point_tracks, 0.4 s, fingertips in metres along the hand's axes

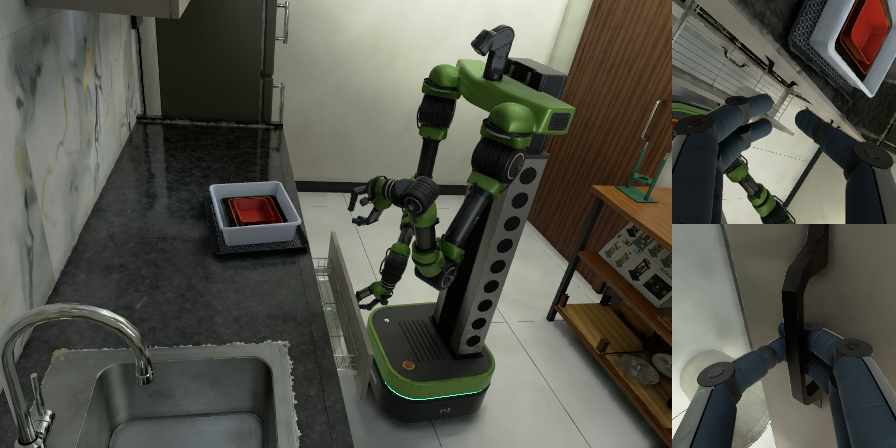R 76 317 1919, -82 55 17, -55 -66 -51, 0, tips 0 2 141, 12 4 145, -12 3 146. L 56 -31 1428, -55 45 70, -49 -85 16, 18, tips 0 18 145, 12 -18 147, -12 -17 147. Base. Camera 1709, 11 -86 -50
0: (381.0, 289.2, 1.898)
1: (356.3, 307.1, 1.924)
2: (353.5, 304.1, 1.914)
3 thumb: (0.000, 0.002, 0.141)
4 index: (0.012, 0.004, 0.145)
5 middle: (-0.012, 0.003, 0.146)
10: (380.3, 191.3, 1.344)
11: (351.2, 206.3, 1.431)
12: (357.9, 217.8, 1.425)
13 thumb: (0.000, 0.018, 0.145)
14 index: (0.012, -0.018, 0.147)
15 middle: (-0.012, -0.017, 0.147)
base: (0.000, 0.000, 0.000)

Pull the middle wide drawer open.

0: (410.9, 287.7, 1.921)
1: (387.1, 306.3, 1.950)
2: (384.3, 303.4, 1.940)
3 thumb: (0.000, 0.017, 0.131)
4 index: (0.012, -0.012, 0.137)
5 middle: (-0.012, -0.016, 0.135)
10: (380.4, 191.4, 1.344)
11: (351.2, 206.4, 1.431)
12: (357.9, 217.8, 1.425)
